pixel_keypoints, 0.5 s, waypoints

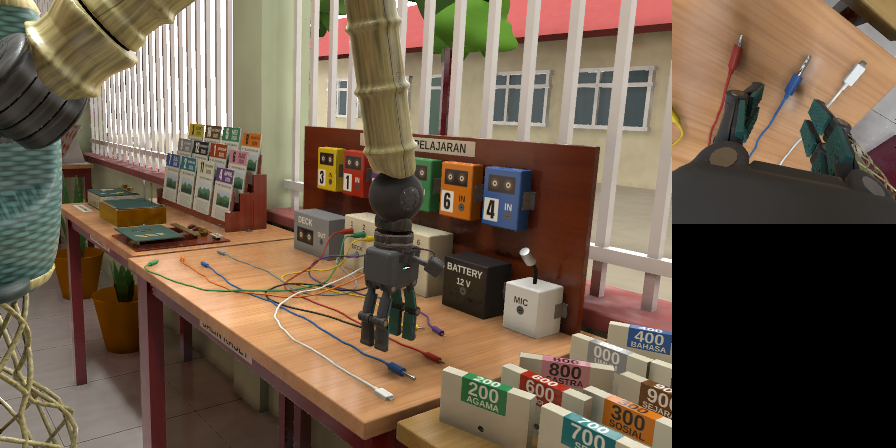R 88 181 1018, -4 98 19, -69 12 -72, 60. Base. Camera 425, 3 -98 -18

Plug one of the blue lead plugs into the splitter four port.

R553596507560695491539703522 B500500500
